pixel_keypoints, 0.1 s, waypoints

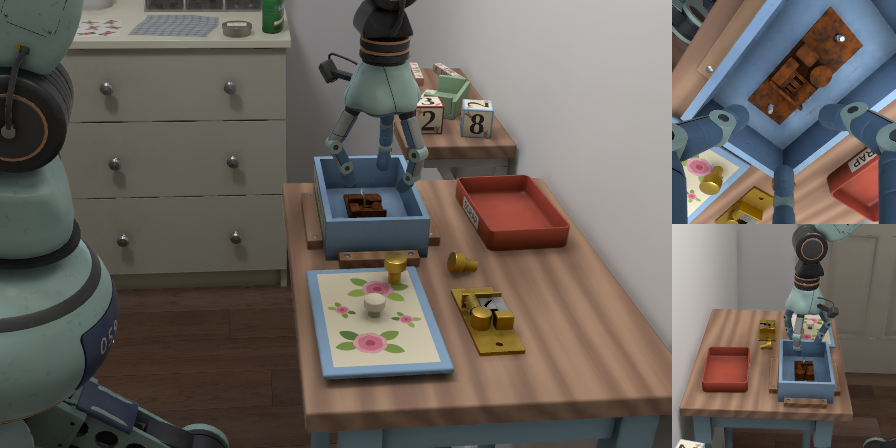R 55 -66 1088, -2 88 47, 95 -13 29, 61, tips 0 -38 147, 33 19 147, -33 19 147. Base. Camera 541, 2 -88 -47

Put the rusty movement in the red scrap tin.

R541285530507415539567416519t500500500i500500500m500500500 B500500500
